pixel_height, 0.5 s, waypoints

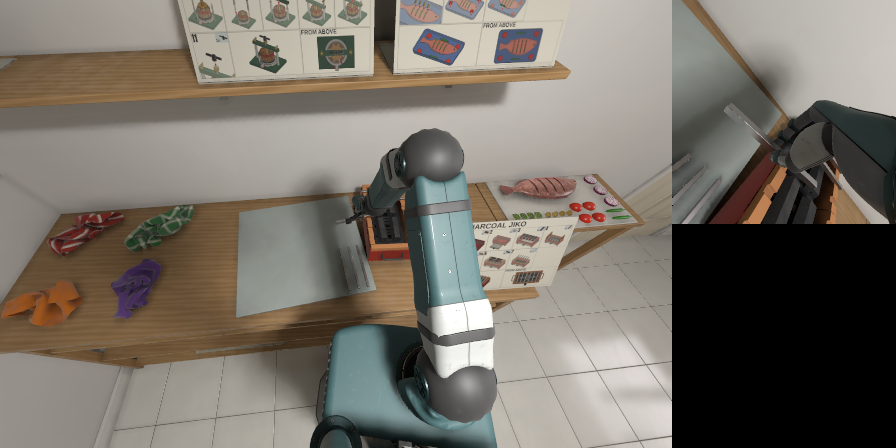R 91 782 583, 8 100 1, -25 1 97, 4, tips 15 36 124, 22 55 126, 4 56 125. Base. Head 7 55. Camera 953, 0 82 57, 100 0 0

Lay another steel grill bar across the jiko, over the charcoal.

R385201173501523500496t502511496i499492497m500496498 B500500500
